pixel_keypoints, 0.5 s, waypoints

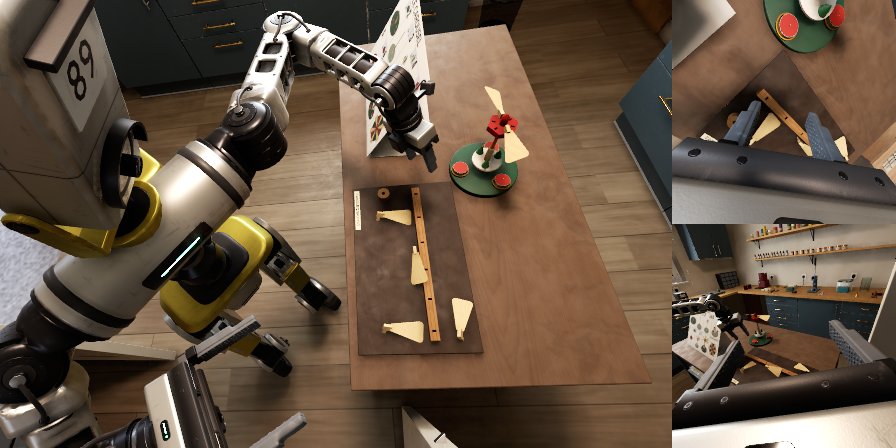R -74 162 360, 84 -51 20, 52 64 -56, 110. L 197 -148 752, 45 48 75, 52 54 -66, 58. Base. Camera 793, -14 -44 -89

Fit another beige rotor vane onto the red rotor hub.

R331820500 L530398644545472592542449601 B500500500
